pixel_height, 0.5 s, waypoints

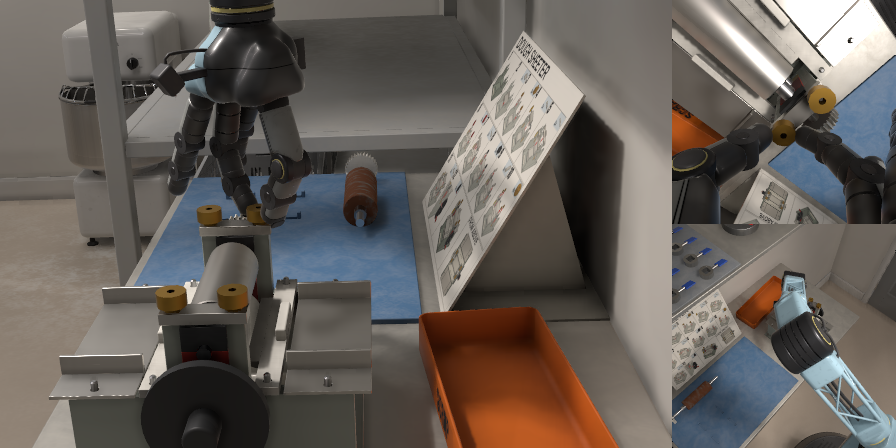R -90 308 915, 1 100 1, -64 0 77, 21, tips 0 -23 175, 30 108 171, 0 21 179, -30 97 176. Camera 503, -1 35 94, 100 4 0

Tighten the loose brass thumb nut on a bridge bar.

R257198194500500500515t500493500i500508494m500507499r500519489
